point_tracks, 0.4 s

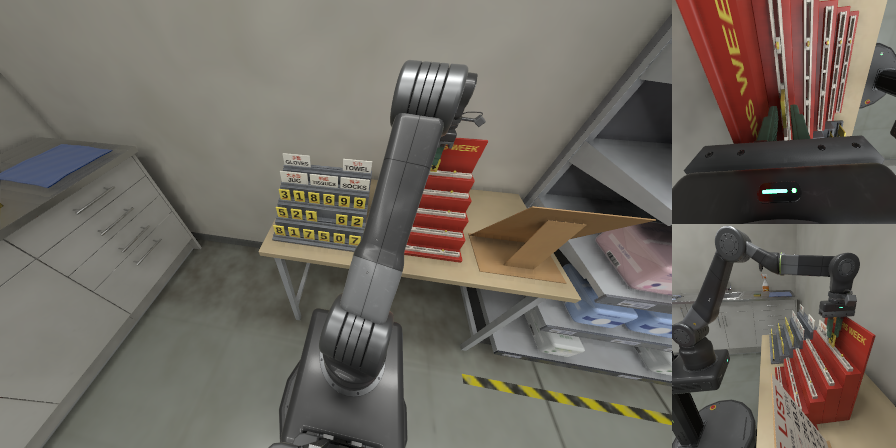R 346 -226 788, 0 68 73, -17 72 -67, 18. Base. Camera 702, 0 -68 -73
0: (445.5, 124.6, 0.701)
1: (432.6, 156.1, 0.801)
2: (433.9, 161.7, 0.776)
base: (0.000, 0.000, 0.000)

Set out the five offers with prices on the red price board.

0: (448.7, 108.7, 0.664)
1: (434.7, 143.8, 0.764)
2: (436.2, 149.3, 0.739)
base: (0.000, 0.000, 0.001)
